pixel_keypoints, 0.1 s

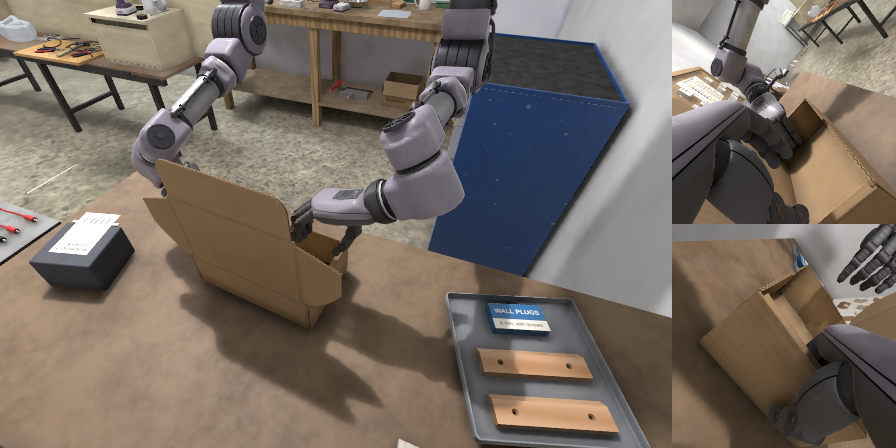R -245 58 711, -1 90 44, 93 17 -32, 6, tips 15 39 123, 22 60 125, 5 58 125, -12 59 121, -31 63 109. L -24 27 594, -34 72 61, 84 53 -15, 47, tips 15 -16 124, 23 -79 125, 5 -78 125, -14 -78 122, -35 -79 109. Base. Camera 561, 1 -73 -69

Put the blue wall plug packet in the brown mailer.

R375460501380539500388541503t500506498i500499499m500495498r500501500l499501500 L510442500503538499469505501t500500500i500500500m500500500r500500500l500501500 B500500500
